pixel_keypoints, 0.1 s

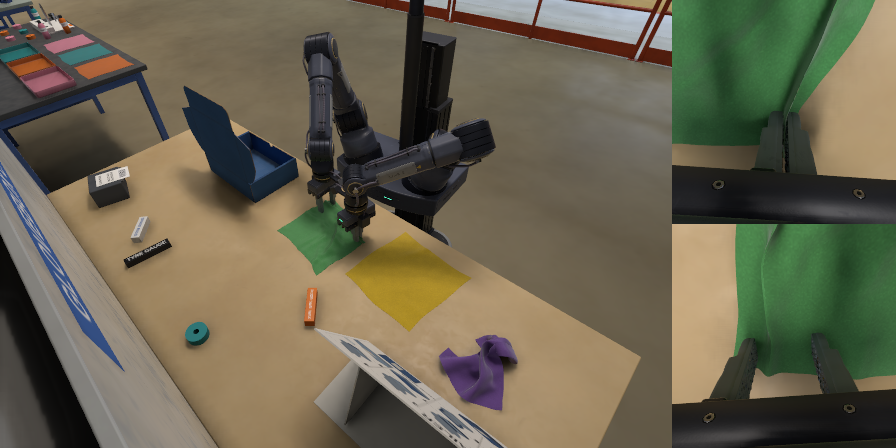R -31 -66 1299, 6 71 70, -70 53 -47, 46. L 67 40 1183, 7 71 70, 80 -46 39, 2. Base. Camera 1675, -6 -71 -70

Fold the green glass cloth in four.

R487430502496465500484477504 L519476502524515503517522500 B500500500
